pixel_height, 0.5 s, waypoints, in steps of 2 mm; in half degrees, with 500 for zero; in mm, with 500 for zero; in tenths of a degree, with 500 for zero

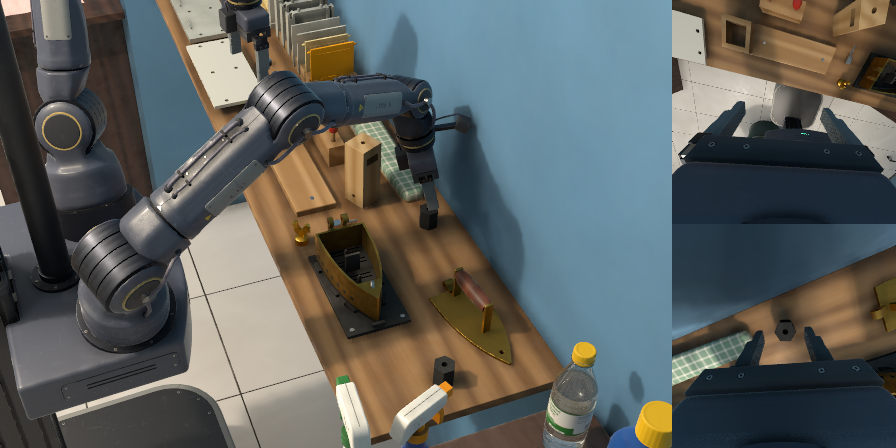R 169 1118 1361, 24 97 1, 5 0 -100, 58. L -169 915 1499, 0 100 0, 48 0 -88, 110. Base. Camera 2018, -1 66 75, 100 1 0

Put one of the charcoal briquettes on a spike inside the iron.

R428209429500508499500 L248061552 B500500500
